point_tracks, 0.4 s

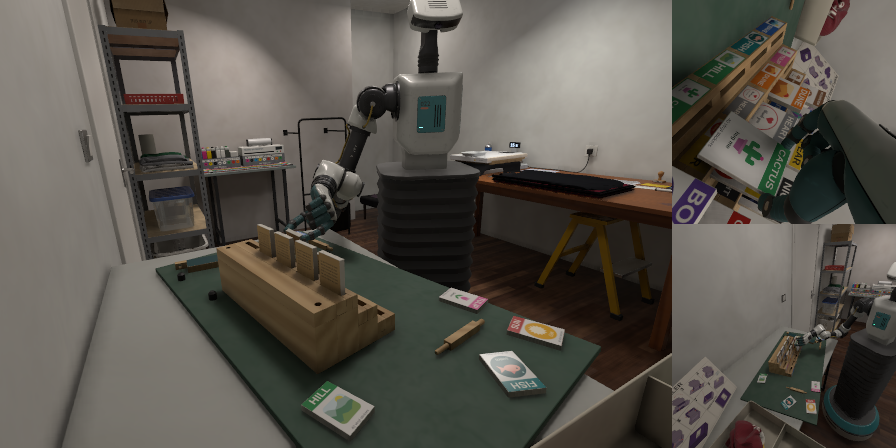R -84 20 783, -70 56 -45, 66 27 -70, 34, tips 15 12 124, 15 78 125, 6 45 63, -10 43 55, -22 42 51. Base. Camera 387, -4 -96 -29
0: (334.9, 203.4, 0.836)
1: (290.5, 228.6, 0.802)
2: (304.8, 235.5, 0.764)
3: (0.015, 0.012, 0.124)
4: (0.015, 0.078, 0.125)
5: (0.006, 0.045, 0.063)
6: (-0.010, 0.043, 0.055)
7: (-0.022, 0.042, 0.051)
base: (0.000, 0.000, 0.000)

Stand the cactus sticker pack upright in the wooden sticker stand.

0: (335.2, 209.4, 0.841)
1: (292.8, 235.3, 0.801)
2: (303.0, 240.5, 0.773)
3: (0.014, 0.027, 0.122)
4: (0.017, 0.062, 0.122)
6: (-0.010, 0.043, 0.056)
7: (-0.021, 0.042, 0.051)
